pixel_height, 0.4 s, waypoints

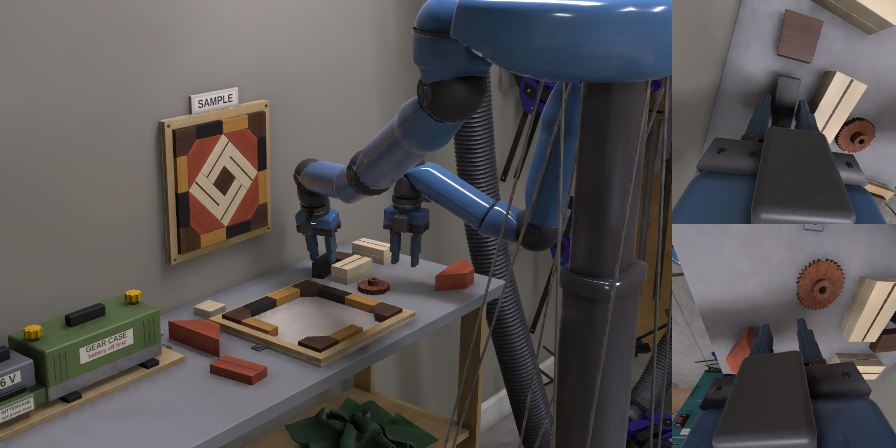R 160 779 2209, -1 100 0, -91 -1 41, 36. L -29 804 2309, 13 96 25, 90 -1 -43, 37. Base. Camera 852, 0 30 95, 100 0 0

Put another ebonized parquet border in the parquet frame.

L322254049500500500463 B500500500
